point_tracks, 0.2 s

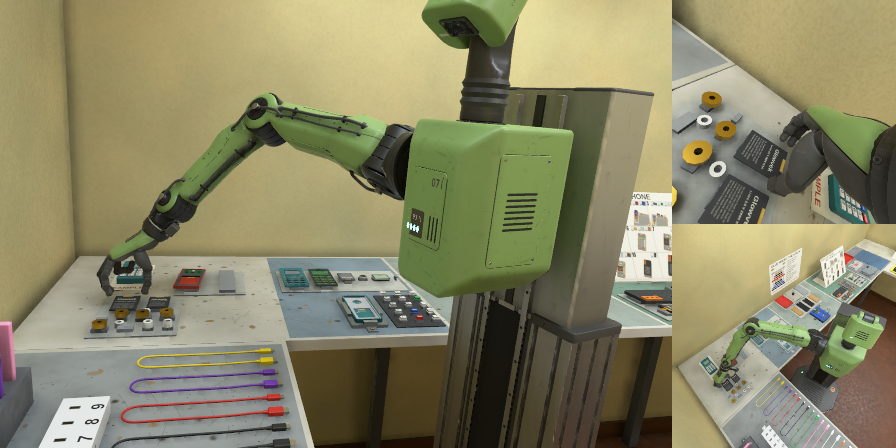R -471 147 1140, -8 97 24, -97 -3 -23, 58, tips 15 11 124, 24 83 125, 6 83 125, -10 41 66. Base. Camera 478, 7 -97 -23
0: (125.6, 236.8, 1.112)
1: (144.7, 287.8, 1.149)
2: (107.9, 288.0, 1.131)
3: (0.015, 0.011, 0.124)
4: (0.024, 0.083, 0.125)
5: (0.006, 0.083, 0.125)
6: (-0.010, 0.041, 0.066)
base: (0.000, 0.000, 0.000)

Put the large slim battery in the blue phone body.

0: (125.5, 246.6, 1.118)
1: (144.0, 297.3, 1.155)
2: (107.3, 297.4, 1.136)
4: (0.024, 0.084, 0.125)
6: (-0.010, 0.041, 0.065)
